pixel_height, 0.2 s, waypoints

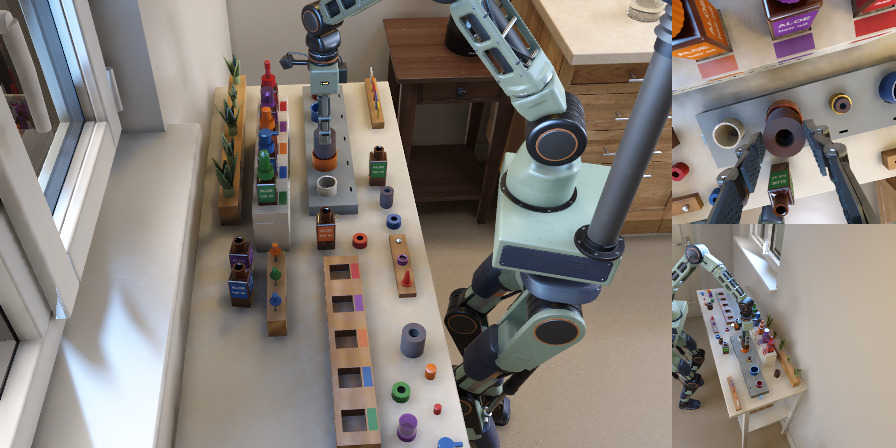R -25 931 1284, 0 100 0, -7 0 100, 51. Base. Camera 1067, 0 69 72, 100 0 0

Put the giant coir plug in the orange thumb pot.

R323139103500500500496 B500500500
